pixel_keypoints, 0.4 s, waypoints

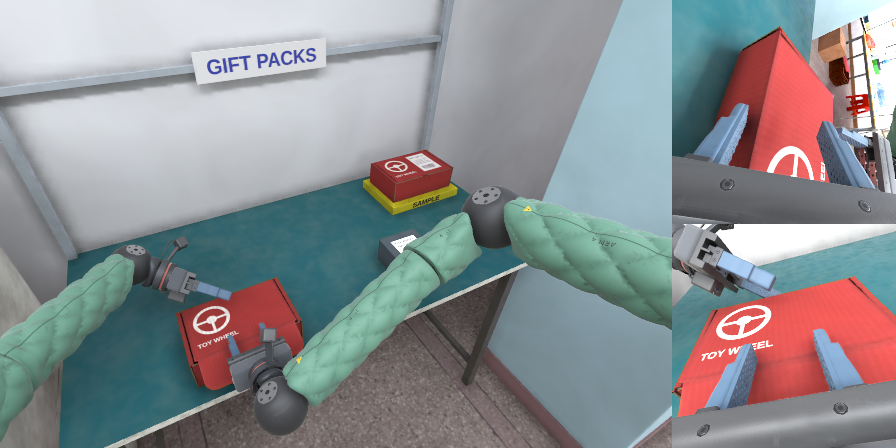R -183 232 801, -45 -30 84, 88 -28 38, 56. L -260 164 894, 89 36 28, 35 -15 -92, 68. Base. Camera 773, 1 -79 -61

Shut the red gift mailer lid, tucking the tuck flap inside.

R435718445398679455434657457 L336581494391608503387603496 B500500500
